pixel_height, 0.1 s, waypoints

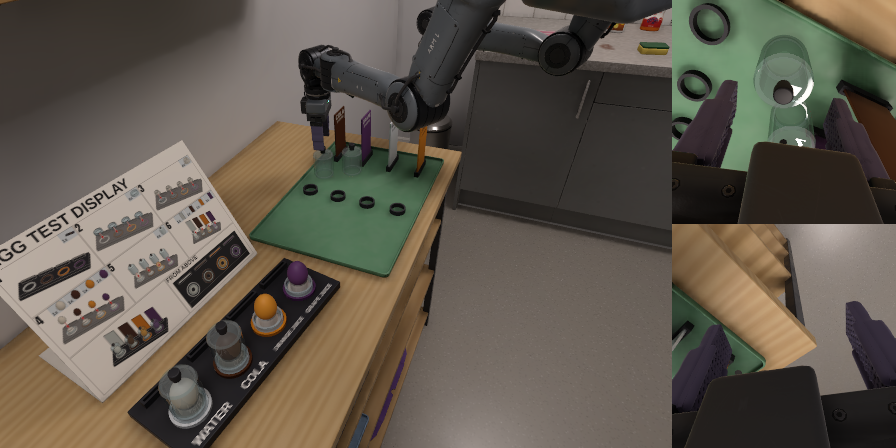R 254 528 1273, 0 100 0, 81 0 58, 94. L -65 556 1066, 0 100 0, 16 0 99, 72. Base. Camera 680, -3 63 78, 100 4 0

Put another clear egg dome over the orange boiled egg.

R425093152 L321147093 B500500500
